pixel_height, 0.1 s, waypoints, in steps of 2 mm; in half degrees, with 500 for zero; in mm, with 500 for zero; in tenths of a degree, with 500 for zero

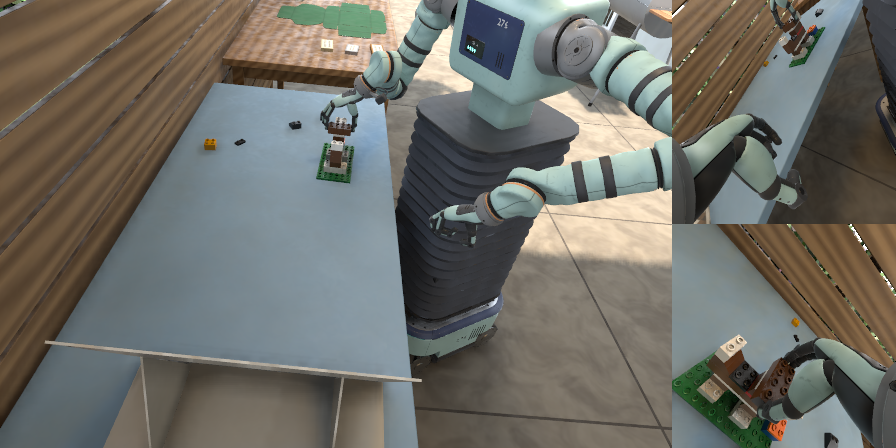R 62 589 1111, -1 100 0, -100 -1 9, 58, tips 13 5 105, 18 75 105, 4 75 105. L 295 615 695, 0 100 0, 88 0 -47, 26, tips 14 -13 91, 13 -66 91, 5 -36 62. Base. Camera 1448, 6 65 76, 100 -9 0

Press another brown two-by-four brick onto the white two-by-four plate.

R339128426500502500486t501529496i499480499m500489499 L448240416500500500501t500500500i500500500m500500499 B500500500
